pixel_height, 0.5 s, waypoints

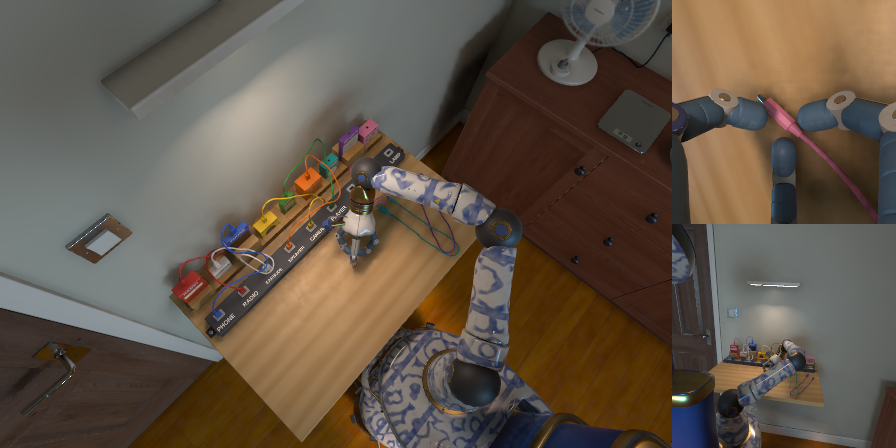R 54 1040 340, -9 82 -57, 13 58 80, 23, tips 0 -21 133, 16 10 133, -16 9 133. Base. Camera 1052, 0 92 39, 100 0 0

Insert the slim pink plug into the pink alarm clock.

R353255004501501501482t500508500i491495500m509495500 B500499500
